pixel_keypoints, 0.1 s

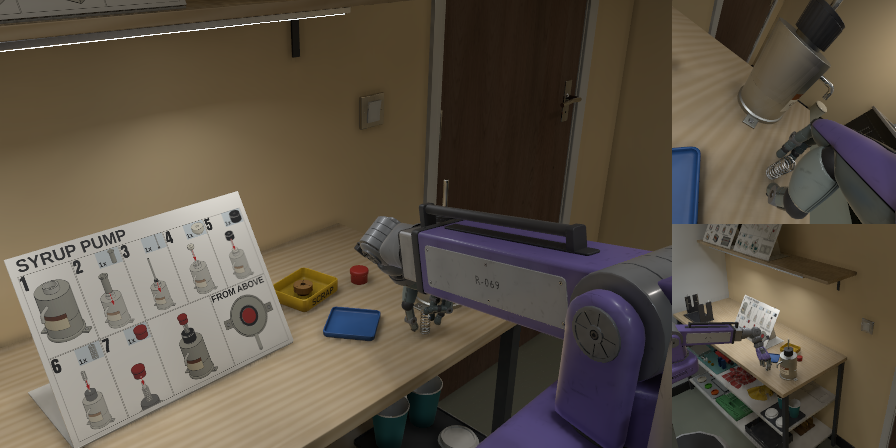R 169 183 1269, 1 92 39, 83 -23 50, 34, tips 15 23 122, 24 72 123, 6 72 123, -9 31 78, -19 32 70. Base. Camera 697, -1 -92 -39

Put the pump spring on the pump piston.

R590557500578647501597637499t500501500i500499500m500499500r500500500l500500501 B500500500
